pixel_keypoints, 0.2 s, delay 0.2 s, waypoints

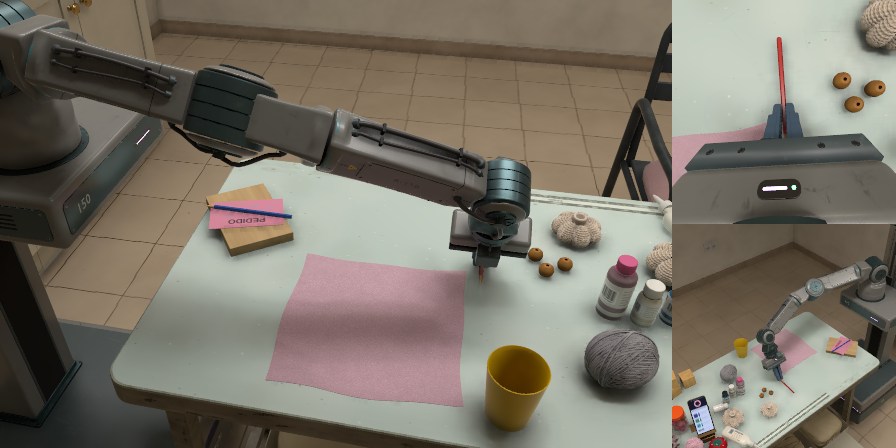R 233 55 993, 10 42 90, 98 12 -17, 6. Camera 673, 0 -79 -61

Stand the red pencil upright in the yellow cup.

R661435458644515446658516447
